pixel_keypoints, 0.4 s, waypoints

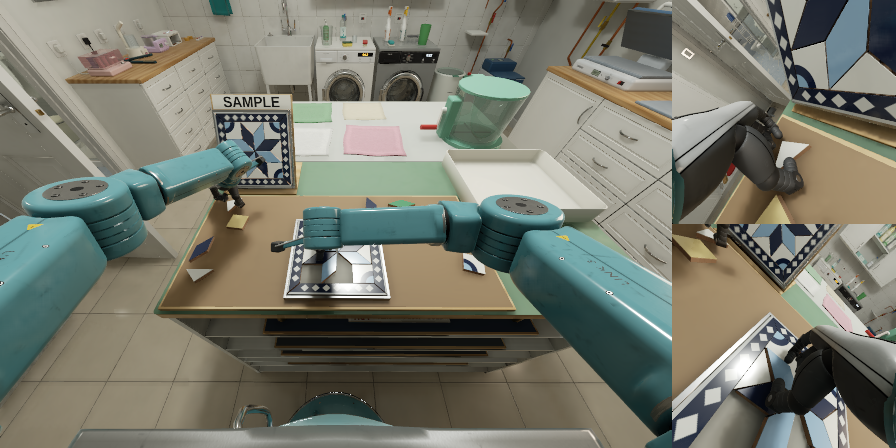R -40 60 588, -2 67 75, 0 -75 67, 17, tips 17 25 107, 18 70 107, 6 45 63. L -332 -64 711, 0 66 75, 91 31 -27, 22, tips 16 -21 106, 17 -72 107, 6 -44 74. Base. Head 0 49. Camera 510, 0 -66 -75

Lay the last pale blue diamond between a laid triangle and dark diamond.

R482487501484539509484529492t501510496i501490496m500500500 L380423503401473501389466505t500501500i500499500m500500500 B500500500 E499500
